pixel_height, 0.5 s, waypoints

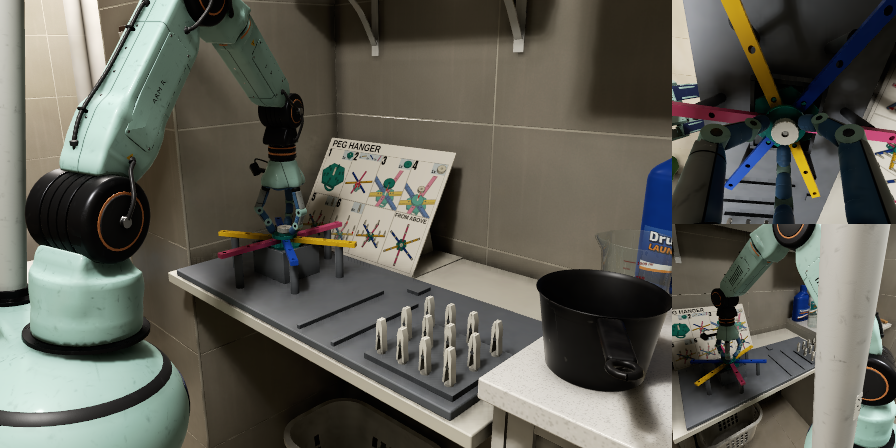R -123 353 1208, -3 100 2, 94 2 33, 38, tips 0 -27 147, 24 13 147, -23 13 147. Base. Camera 479, -1 28 96, 100 2 0

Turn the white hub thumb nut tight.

R283225126500366500499i500500500m500500500
